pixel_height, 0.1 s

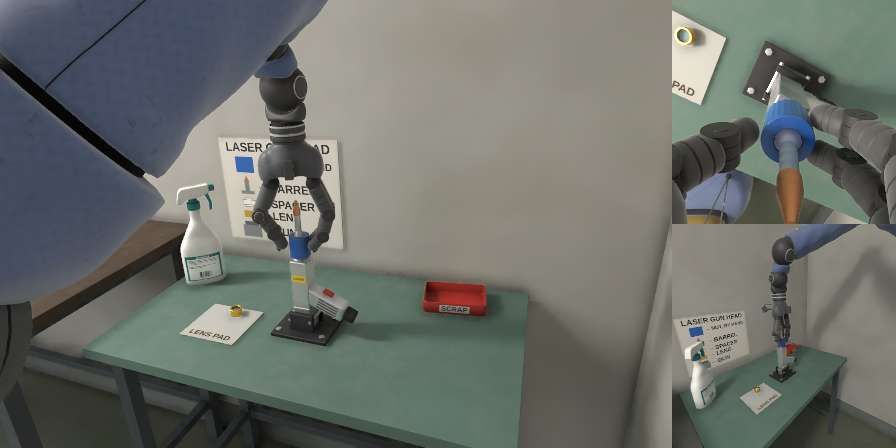R -89 332 793, 0 100 -1, 100 0 2, 36, tips 0 -30 177, 15 28 178, -15 28 178. Base. Camera 525, -2 36 93, 100 6 0

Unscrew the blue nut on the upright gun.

R297237193500546500501t500500500i500500500m500500500 B500500500
